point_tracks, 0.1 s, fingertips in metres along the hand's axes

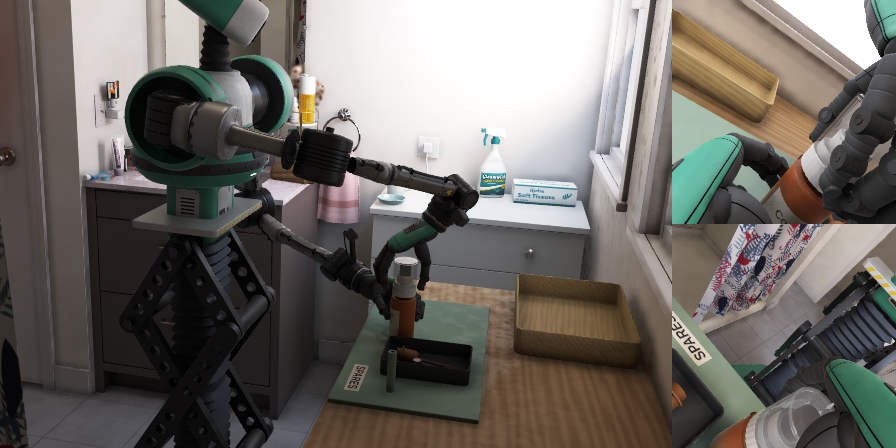R 139 124 1598, -4 96 28, -100 -2 -7, 57, tips 15 11 124, 21 83 126, 4 83 126, -12 83 122, -28 85 109. L 137 189 1622, 16 57 -81, -98 2 -18, 45, tips 15 -17 124, 24 -77 126, 7 -77 125, -10 -43 56, -22 -42 51. Base. Camera 1529, 4 -96 -27
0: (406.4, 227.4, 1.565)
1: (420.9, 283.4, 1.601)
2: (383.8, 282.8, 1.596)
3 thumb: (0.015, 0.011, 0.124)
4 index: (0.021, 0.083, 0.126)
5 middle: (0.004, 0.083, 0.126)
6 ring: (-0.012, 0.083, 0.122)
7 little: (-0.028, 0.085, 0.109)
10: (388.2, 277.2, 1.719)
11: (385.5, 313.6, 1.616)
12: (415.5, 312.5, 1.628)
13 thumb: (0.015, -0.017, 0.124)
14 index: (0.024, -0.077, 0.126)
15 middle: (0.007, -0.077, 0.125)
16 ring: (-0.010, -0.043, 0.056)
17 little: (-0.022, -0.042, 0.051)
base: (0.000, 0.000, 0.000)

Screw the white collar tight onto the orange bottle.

0: (406.9, 227.2, 1.565)
1: (421.7, 283.3, 1.600)
2: (384.5, 282.9, 1.594)
3 thumb: (0.015, 0.010, 0.124)
4 index: (0.021, 0.083, 0.125)
10: (388.2, 277.5, 1.719)
11: (389.1, 313.8, 1.617)
12: (412.0, 312.9, 1.626)
13 thumb: (0.018, -0.060, 0.108)
14 index: (0.022, -0.054, 0.120)
15 middle: (0.006, -0.056, 0.119)
16 ring: (-0.011, -0.042, 0.056)
17 little: (-0.021, -0.041, 0.052)
